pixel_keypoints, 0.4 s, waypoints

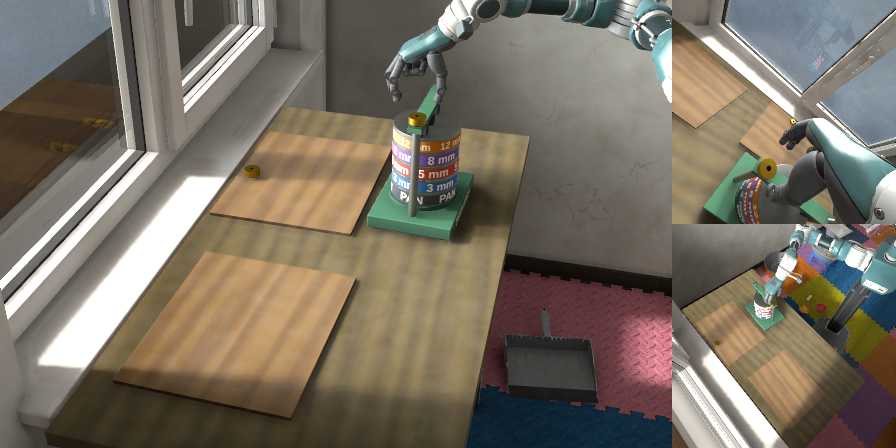R 154 -244 1784, 1 84 54, -98 -11 18, 61, tips 15 9 124, 24 84 125, 7 85 126, -10 40 66, -21 39 59. Base. Camera 1052, 0 -84 -54

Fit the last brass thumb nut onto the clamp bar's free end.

R583217501600310501561304501t500500500i500500500m500500500r500500500l500501499 B511465506
